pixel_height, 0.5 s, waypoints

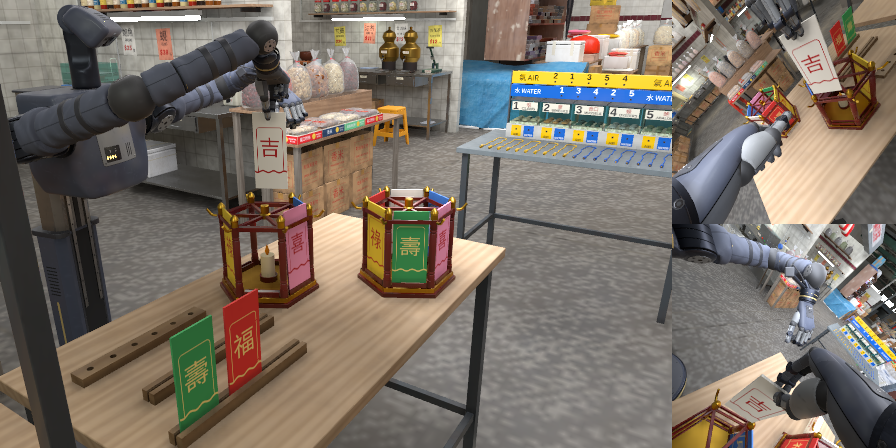R -173 213 1414, 0 100 7, 6 -7 100, 0, tips 15 39 124, 24 53 125, 7 53 125, -10 43 56, -22 42 51. L -158 301 1657, 0 100 0, -61 0 79, 0, tips 64 -96 80, 22 -63 93, 5 -64 98, -12 -60 93, -30 -54 80. Base. Camera 652, 0 34 94, 100 1 0

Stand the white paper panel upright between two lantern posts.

R269175278499495498500t501517493i498492497m499492496r500500500l501500501 L283130351t500500500i500500500m500500500r500501499l500501500 B500500500
